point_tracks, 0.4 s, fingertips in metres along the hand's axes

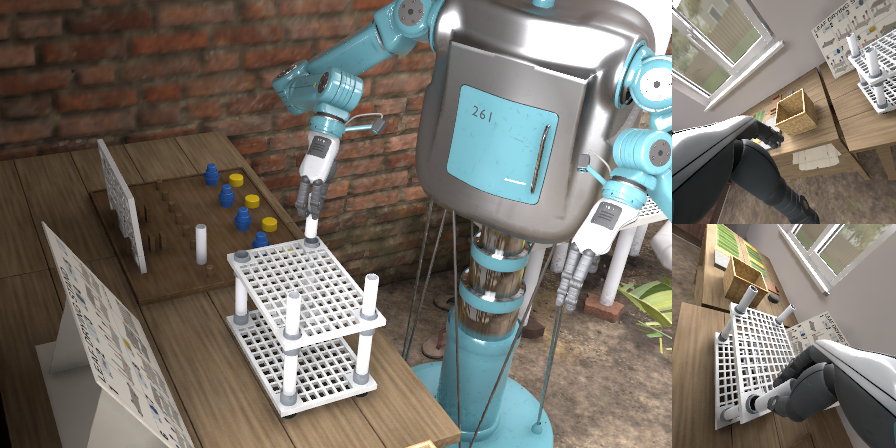R -38 -28 1522, -10 83 56, -38 49 -79, 13, tips 15 31 124, 21 58 126, 4 61 125. L 377 91 1280, -7 85 53, 58 -40 71, 96, tips 15 12 123, 21 -106 124, 4 -106 125. Base. Camera 1037, 7 -85 -53
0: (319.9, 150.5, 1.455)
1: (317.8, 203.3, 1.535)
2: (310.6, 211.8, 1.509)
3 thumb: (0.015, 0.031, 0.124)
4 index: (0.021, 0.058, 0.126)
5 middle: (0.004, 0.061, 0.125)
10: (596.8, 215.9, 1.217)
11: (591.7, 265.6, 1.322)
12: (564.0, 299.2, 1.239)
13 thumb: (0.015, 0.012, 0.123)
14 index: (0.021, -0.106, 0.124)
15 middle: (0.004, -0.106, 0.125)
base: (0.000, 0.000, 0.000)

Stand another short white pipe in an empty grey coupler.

0: (319.1, 151.6, 1.458)
1: (316.7, 206.5, 1.531)
2: (312.4, 211.6, 1.516)
3 thumb: (0.016, 0.040, 0.122)
4 index: (0.020, 0.050, 0.124)
5 middle: (0.004, 0.059, 0.124)
10: (596.8, 215.9, 1.217)
11: (591.6, 265.5, 1.322)
12: (563.9, 299.1, 1.239)
